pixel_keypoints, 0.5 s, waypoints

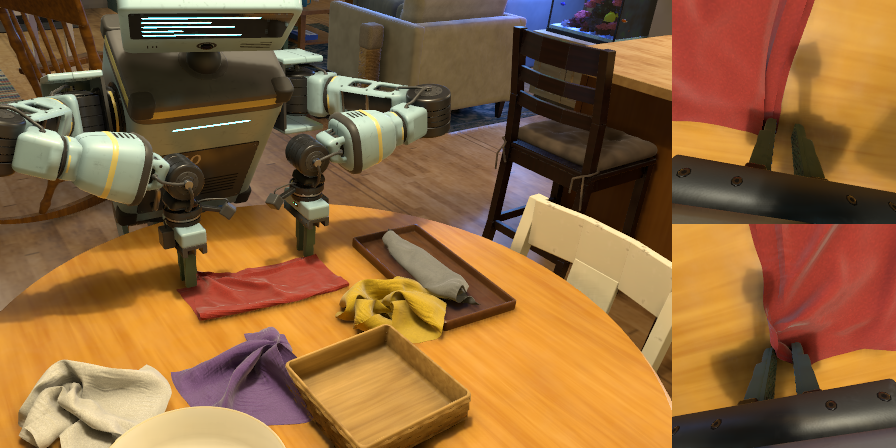R -285 102 1276, -2 90 44, 51 39 -77, 20. L -65 49 1397, -5 89 46, -50 -42 76, 20. Base. Camera 717, 5 -88 -47

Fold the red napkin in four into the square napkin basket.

R345491504345566506352581507 L468454504462524504471537504 B500500500
